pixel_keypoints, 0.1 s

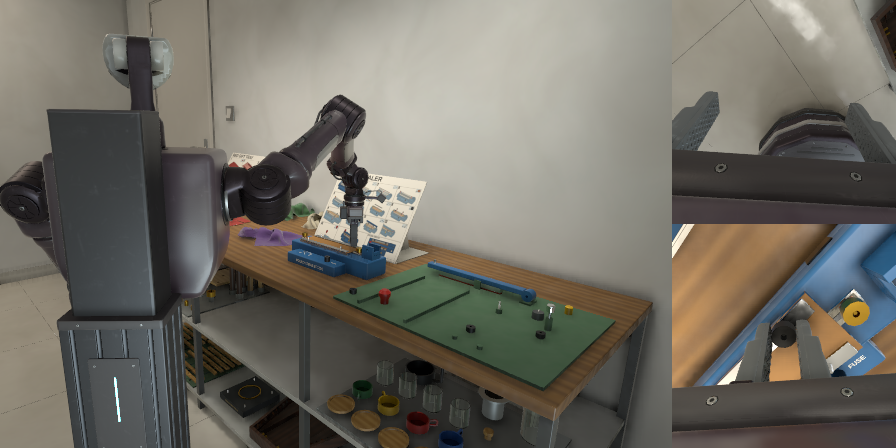R 57 56 1449, -2 97 24, 5 24 -97, 21. L -591 246 1449, -2 97 23, 100 1 7, 110. Base. Camera 1237, 2 -97 -23

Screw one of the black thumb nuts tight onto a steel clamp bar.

R517470500516523493517526507 L316559500339611500298611500 B500500500
